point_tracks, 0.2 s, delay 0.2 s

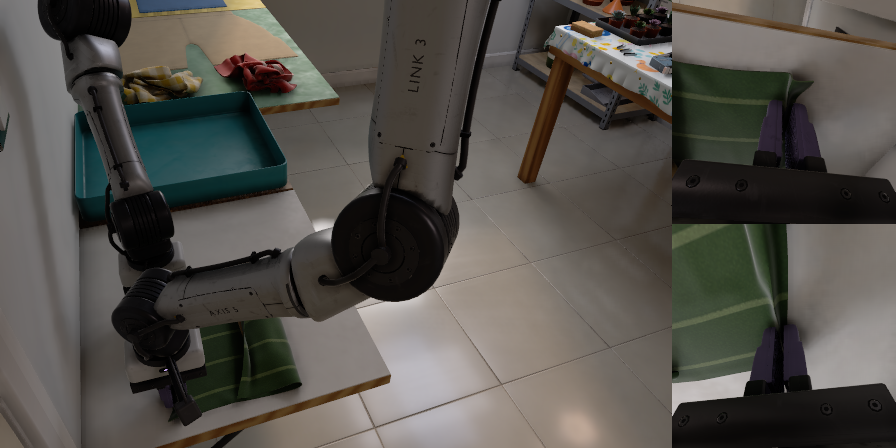R -287 128 867, -5 77 63, -94 17 -28, 5. L -228 234 743, -5 77 64, -94 17 -29, 8. Base. Camera 677, 4 -77 -64
0: (148.0, 246.5, 0.791)
1: (168.6, 299.1, 0.871)
2: (152.8, 302.4, 0.864)
10: (159.7, 335.2, 0.667)
11: (162.9, 391.8, 0.739)
12: (183.4, 386.6, 0.747)
base: (0.000, 0.000, 0.000)

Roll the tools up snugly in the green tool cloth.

0: (152.1, 246.4, 0.795)
1: (172.5, 298.8, 0.874)
2: (156.8, 302.0, 0.867)
10: (165.2, 335.4, 0.671)
11: (169.5, 391.7, 0.743)
12: (187.9, 387.0, 0.750)
